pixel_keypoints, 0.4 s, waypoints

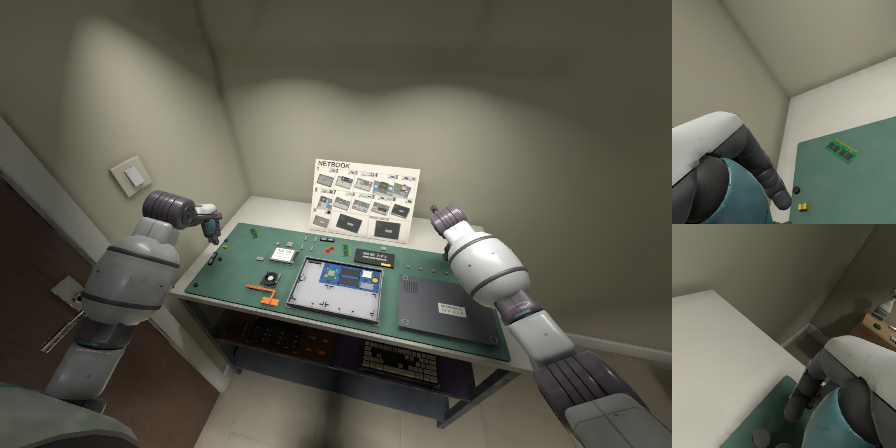R 450 129 898, 1 71 71, 100 -4 3, 12, tips 24 35 133, 26 81 135, 8 54 93. L -408 41 828, -2 71 70, 21 69 -69, 5, tips 21 -40 153, 24 -77 155, 9 -54 93. Base. Head 13 41. Camera 722, 0 -76 -65

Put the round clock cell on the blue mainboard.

R628523536614554533619553532t501501500i500500499m500500500 L367477500379523496380511504t500500500i500500500m499500500 B500500500 E500500
